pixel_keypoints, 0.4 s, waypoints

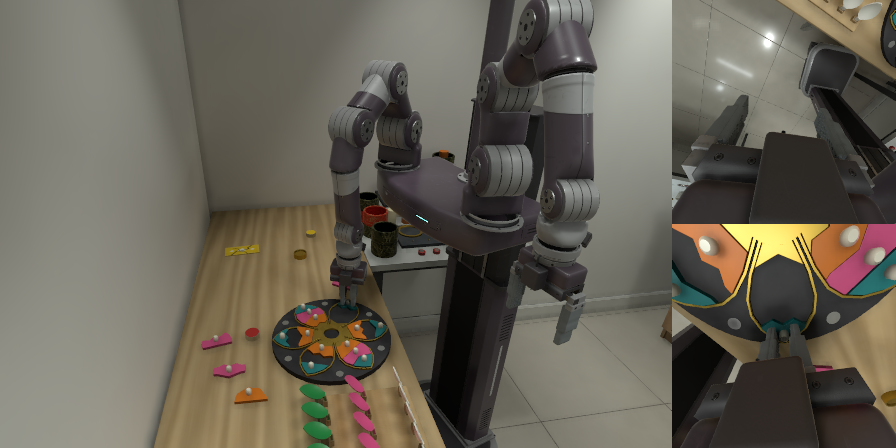R 36 217 1213, 1 89 45, -97 -11 22, 19. L 351 163 738, 0 89 45, -42 -41 81, 94. Base. Camera 1574, 0 -89 -45

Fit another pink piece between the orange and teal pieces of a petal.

R512552496518608496505605496 L714550500674610500726668500 B500500500
